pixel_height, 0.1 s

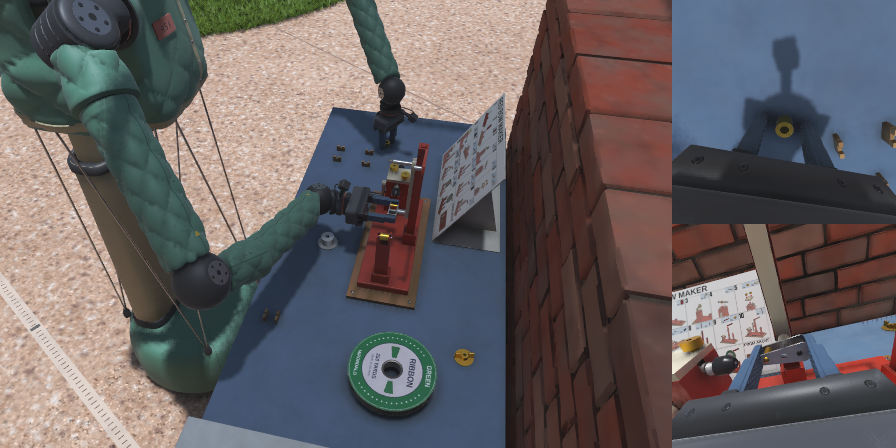R 155 997 1071, 97 0 -23, -23 0 -97, 55. L 180 1118 1549, 0 100 1, -68 0 -74, 44. Base. Camera 1131, 0 70 72, 100 0 0

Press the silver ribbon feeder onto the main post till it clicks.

R392210134500500500490 L386142014500500500500
